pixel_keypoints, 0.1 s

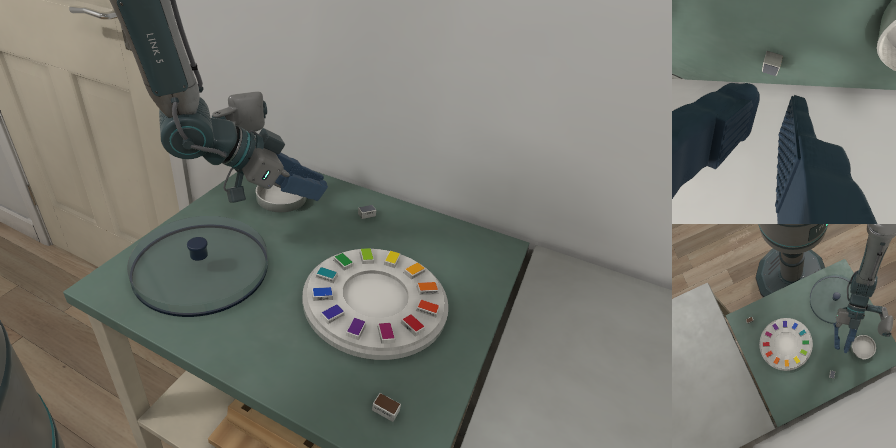R -38 -74 876, 74 29 61, -38 -58 72, 19. Base. Camera 1336, 4 -80 -60

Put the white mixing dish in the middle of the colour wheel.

R406387531465428537456413534 B500500500
